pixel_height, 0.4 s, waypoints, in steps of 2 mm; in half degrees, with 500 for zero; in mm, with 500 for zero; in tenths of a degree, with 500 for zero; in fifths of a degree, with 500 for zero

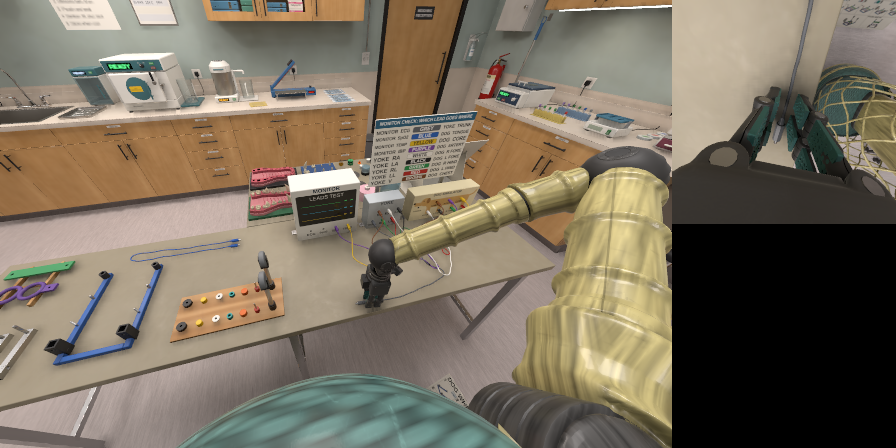R 122 697 395, -4 100 0, 11 1 -99, 20. Base. Head -16 42. Camera 1516, 0 67 74, 100 0 0

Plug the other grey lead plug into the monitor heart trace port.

R371299408500500501480 B500500500 E501500
